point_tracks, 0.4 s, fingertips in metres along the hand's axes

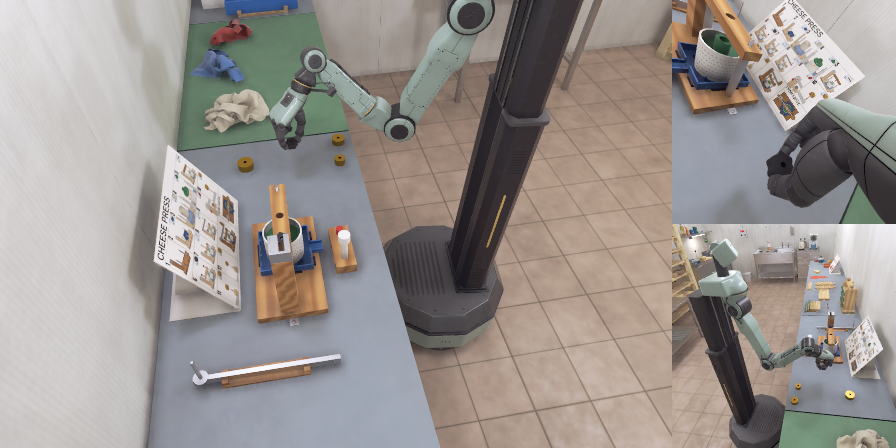R -143 -263 1500, 3 65 76, -76 50 -41, 16, tips 20 32 148, 21 80 150, 8 54 76, -13 52 68. Base. Camera 1969, -3 -66 -75
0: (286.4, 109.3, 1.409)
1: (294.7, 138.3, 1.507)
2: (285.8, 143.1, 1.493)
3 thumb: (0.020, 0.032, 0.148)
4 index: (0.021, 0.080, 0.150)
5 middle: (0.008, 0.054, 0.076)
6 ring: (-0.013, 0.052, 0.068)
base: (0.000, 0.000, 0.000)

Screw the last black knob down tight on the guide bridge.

0: (279.5, 112.2, 1.319)
1: (287.0, 144.1, 1.413)
2: (281.4, 147.1, 1.405)
3 thumb: (0.022, 0.058, 0.140)
4 index: (0.024, 0.055, 0.142)
5 middle: (0.008, 0.053, 0.077)
